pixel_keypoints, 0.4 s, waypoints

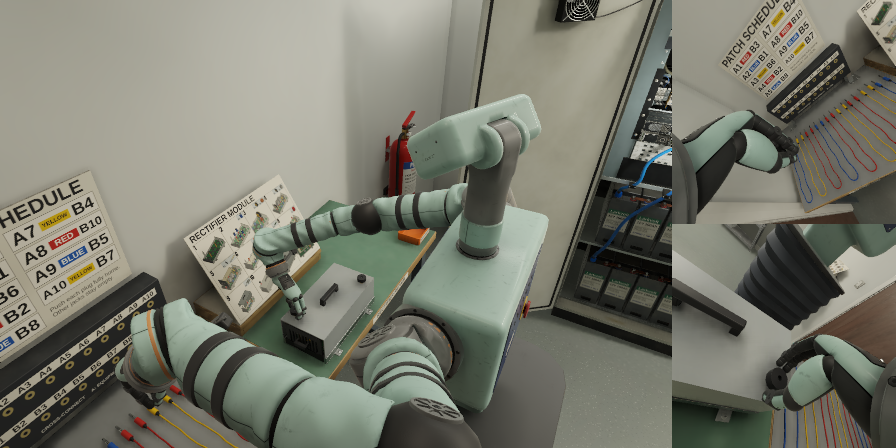R -115 240 1202, 3 83 56, 57 45 -69, 35, tips 13 15 104, 20 63 105, 5 63 106. L -254 244 601, 4 82 57, 92 19 -33, 0, tips 13 -36 104, 20 -42 105, 5 -41 105. Base. Camera 995, -4 -82 -57

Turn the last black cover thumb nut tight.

R454578500454619498463633504t501500500i500501500m499500500 L293671501325760501314753501t501497498i499502499m501502500 B500500500
